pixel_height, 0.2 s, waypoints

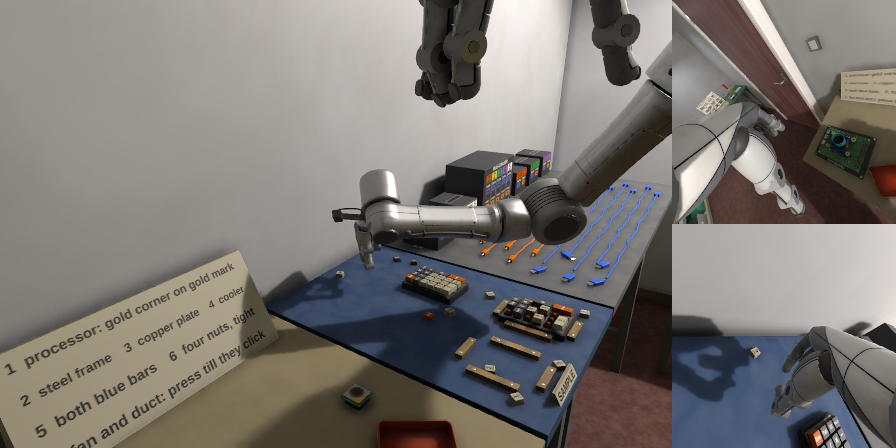R 49 490 999, 0 100 -1, -9 1 100, 11, tips 16 31 123, 18 70 124, 7 47 80, -11 43 71. L 114 21 292, 0 100 0, 95 0 32, 104, tips 9 10 133, 25 -112 135, 6 -113 135, -11 -113 131. Base. Camera 542, -2 36 93, 100 4 0

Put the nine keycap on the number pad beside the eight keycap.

R340257050501520500501t500499500i500500500m500500500r500500500 L531068521500500500500 B500500501
